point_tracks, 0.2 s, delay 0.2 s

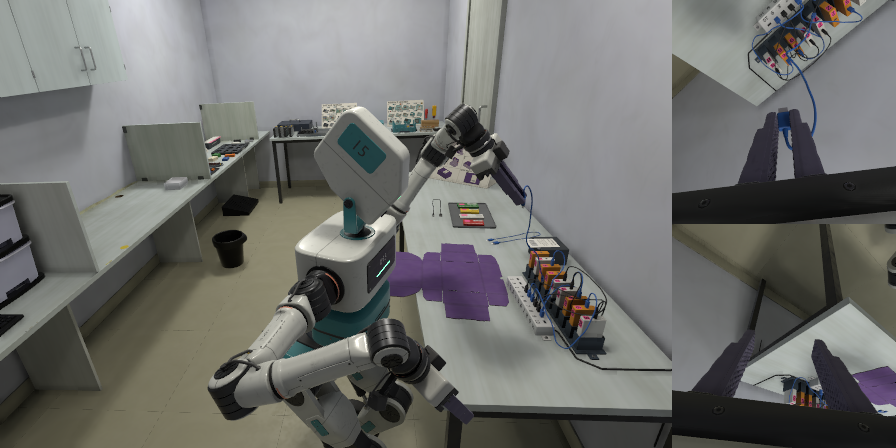R 228 350 780, 56 61 56, -45 -34 82, 70. L 477 -70 1027, 66 71 24, 46 -64 62, 15. Base. Camera 860, -6 -91 -40
0: (424.2, 375.9, 0.713)
1: (466.9, 417.0, 0.743)
2: (435.3, 384.7, 0.817)
10: (492.3, 161.6, 0.997)
11: (519.5, 192.2, 1.037)
12: (517.2, 200.2, 1.016)
base: (0.000, 0.000, 0.000)

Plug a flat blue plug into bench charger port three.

0: (424.4, 375.8, 0.713)
1: (467.2, 417.0, 0.743)
2: (435.6, 384.7, 0.817)
10: (482.4, 161.1, 0.994)
11: (509.9, 194.6, 1.024)
12: (507.3, 199.3, 1.014)
